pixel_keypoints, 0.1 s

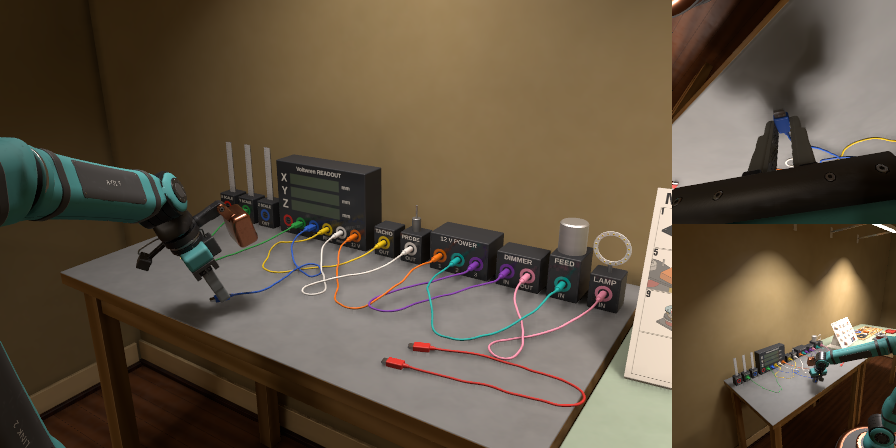R -222 131 1200, 41 78 48, -44 -29 85, 16. Camera 561, -3 -94 -34

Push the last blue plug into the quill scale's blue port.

R348515539380592529381587519
